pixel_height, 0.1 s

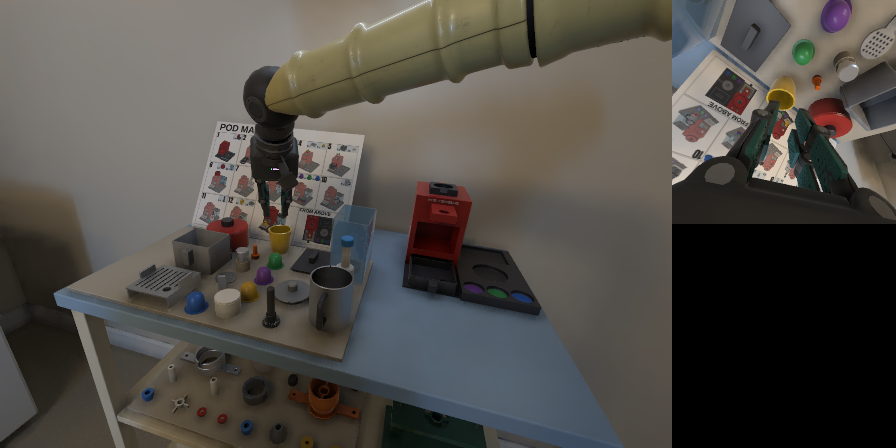R -113 204 598, -9 87 49, -98 1 -20, 24. Camera 341, 2 38 93, 100 -7 0

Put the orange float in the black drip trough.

R258214107506494502500
